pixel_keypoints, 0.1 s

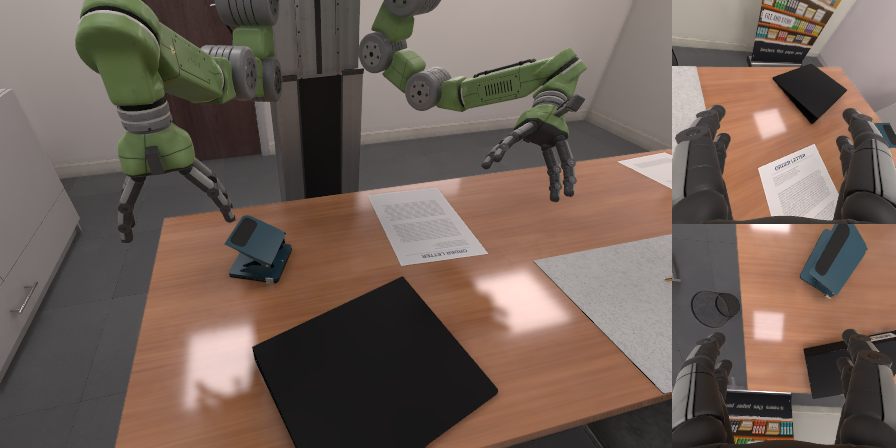R -242 -10 571, 1 80 60, 94 -20 26, 126, tips 18 -74 147, 18 74 147, -18 74 147, -18 -74 147. L 362 -91 698, -39 88 -25, -91 -42 -4, 126, tips 18 74 147, 18 -74 147, -18 -74 147, -18 74 147. Camera 571, -1 -80 -60

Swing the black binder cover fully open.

R320383501t500501500i500499500m500499500r500501500 L705350501t500499500i500501500m500501500r500499500
